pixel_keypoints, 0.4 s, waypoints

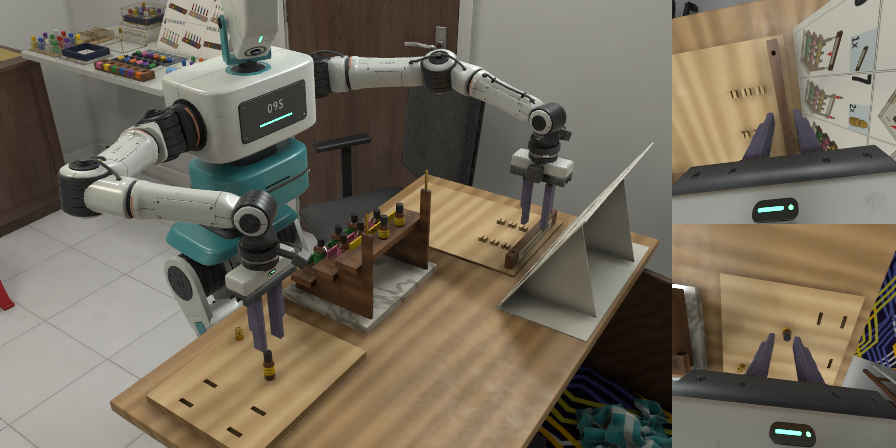R -121 204 1269, 4 86 51, -60 43 -68, 34. L 470 -7 1665, 3 86 51, 79 29 -54, 36. Base. Camera 922, -3 -86 -51

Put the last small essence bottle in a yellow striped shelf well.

R425594500440663499420687499 L702427500707499500685490500 B500500500
